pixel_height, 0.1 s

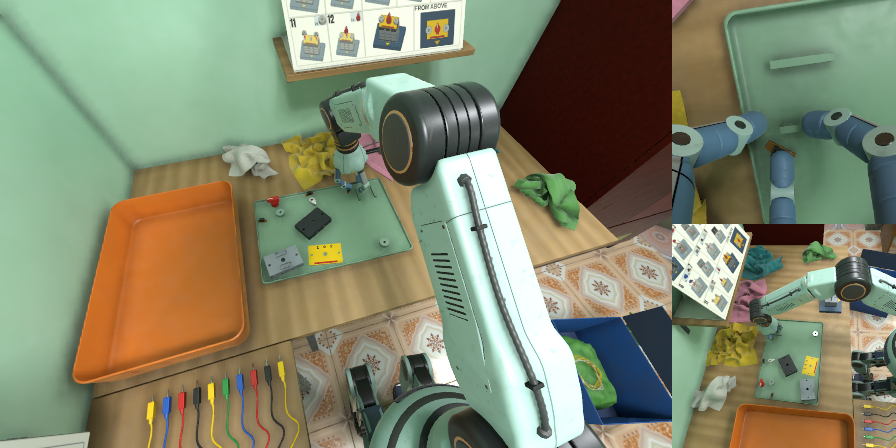R 60 600 555, 20 98 2, -38 10 -92, 27, tips 0 -22 147, 20 11 147, -18 9 146. Base. Camera 633, 0 83 56, 100 0 0

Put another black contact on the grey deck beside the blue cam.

R354186031500500500504t500500500i500500500m495505503 B500500500
